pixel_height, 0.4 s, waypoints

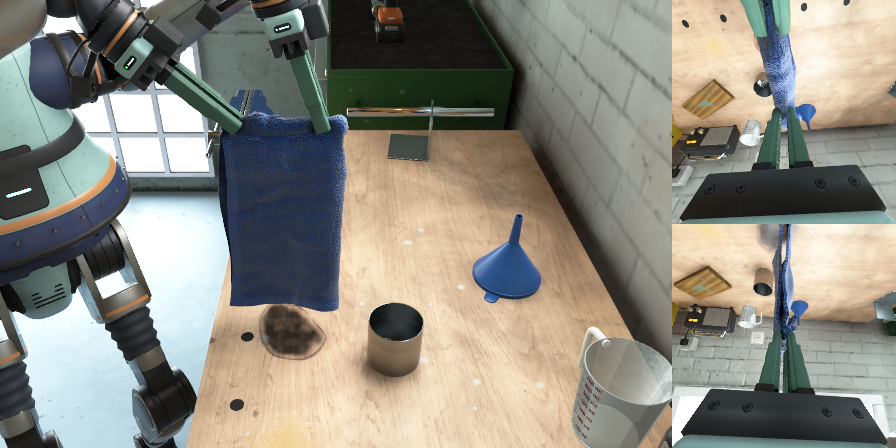R -125 326 667, 73 69 0, 1 -2 100, 7. L -17 325 667, 29 96 -1, 1 1 100, 8. Camera 652, 0 58 81, 100 0 0

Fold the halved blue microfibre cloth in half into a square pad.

R233132310500499500497 L322131312500499500498
